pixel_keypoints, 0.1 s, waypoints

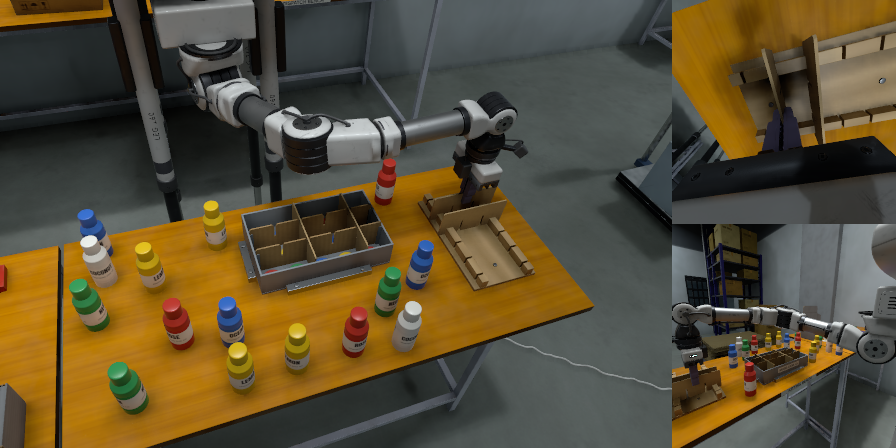R 290 -61 1114, -6 67 74, 33 71 -62, 2. Base. Camera 824, 6 -68 -73

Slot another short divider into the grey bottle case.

R643389492627449490631456494 B499500500
